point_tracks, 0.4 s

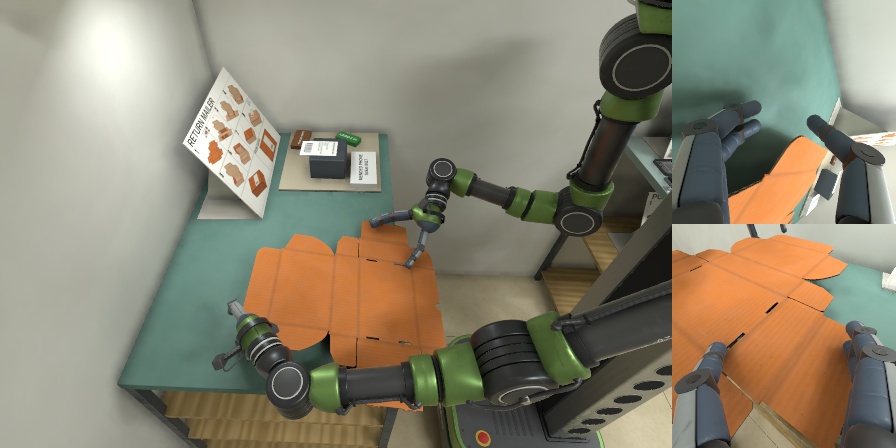R 149 48 1003, -80 59 -5, -55 -71 43, 126, tips 0 -75 145, 12 74 147, -12 74 147. L -205 216 799, -49 5 87, -35 -93 -14, 50, tips 0 34 145, 12 -33 147, -12 -33 146. Base. Camera 1646, -2 -69 -73
0: (426.9, 214.4, 1.009)
1: (408.7, 262.1, 0.971)
2: (374.6, 221.6, 1.034)
3: (0.000, -0.075, 0.145)
4: (0.012, 0.074, 0.147)
5: (-0.012, 0.074, 0.147)
10: (255.2, 337.3, 0.695)
11: (231.4, 310.3, 0.794)
12: (244.2, 339.8, 0.804)
13: (0.000, 0.034, 0.145)
14: (0.012, -0.033, 0.147)
15: (-0.012, -0.033, 0.146)
base: (0.000, 0.000, 0.000)

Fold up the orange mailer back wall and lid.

0: (426.4, 216.0, 1.011)
1: (407.9, 263.7, 0.976)
2: (374.2, 222.8, 1.037)
3: (0.000, -0.076, 0.145)
5: (-0.012, 0.074, 0.146)
10: (256.0, 326.8, 0.713)
11: (232.6, 301.6, 0.812)
12: (245.1, 330.8, 0.822)
13: (0.000, 0.035, 0.145)
15: (-0.012, -0.033, 0.147)
